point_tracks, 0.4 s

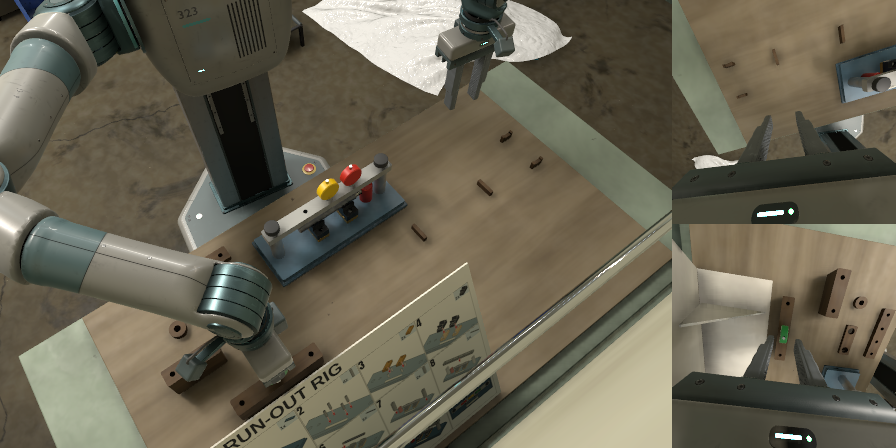R -105 213 833, 3 49 87, -58 -69 42, 38. L 247 -250 1059, 4 50 87, -89 41 -19, 43. Base. Camera 977, -4 -50 -87
0: (254.1, 337.3, 0.729)
1: (277.1, 376.8, 0.821)
2: (257.0, 346.5, 0.845)
10: (471.9, 48.0, 0.955)
11: (447.1, 101.5, 1.053)
12: (474.4, 89.8, 1.065)
base: (0.000, 0.000, 0.000)

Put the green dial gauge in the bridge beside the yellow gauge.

0: (254.3, 339.1, 0.733)
1: (277.1, 378.6, 0.824)
2: (257.1, 348.4, 0.849)
10: (471.8, 48.0, 0.955)
11: (447.0, 101.5, 1.053)
12: (474.4, 89.8, 1.065)
